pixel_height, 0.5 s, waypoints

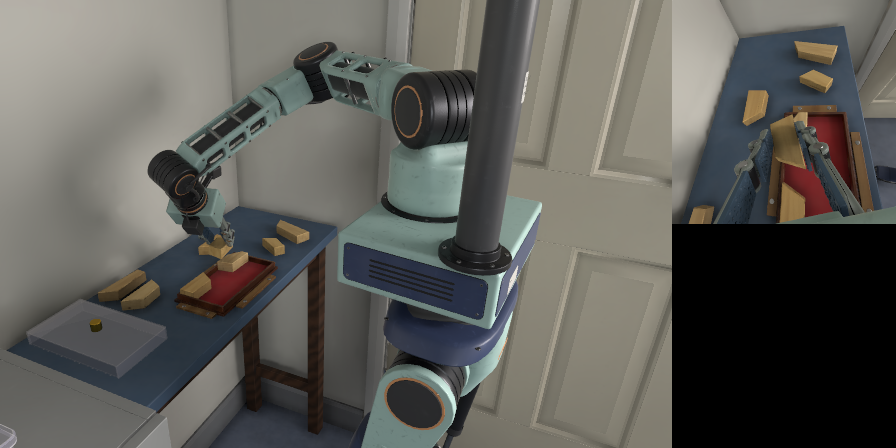R -253 530 1056, 10 76 64, 99 0 -15, 35. Base. Camera 625, 1 42 91, 100 -2 0

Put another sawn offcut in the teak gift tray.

R214251079512532497490
